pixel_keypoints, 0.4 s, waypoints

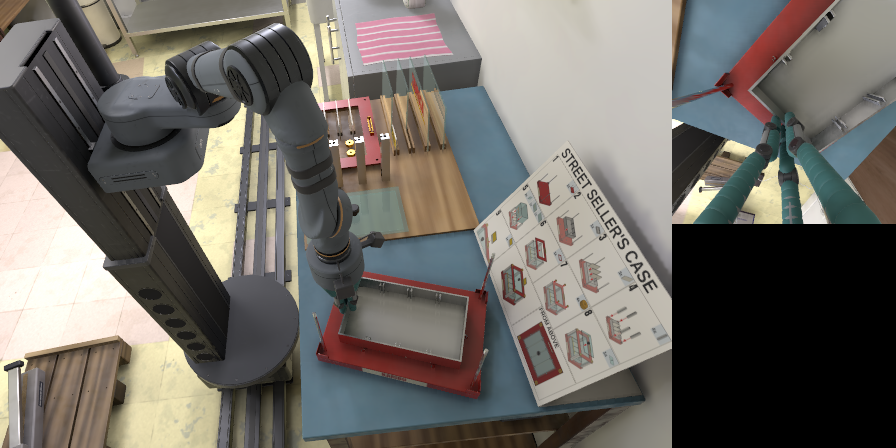R 23 170 912, 14 63 76, 95 13 -28, 8. Base. Camera 875, -10 -62 -77

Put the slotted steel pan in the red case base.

R503573502500616505523622498 B500500500
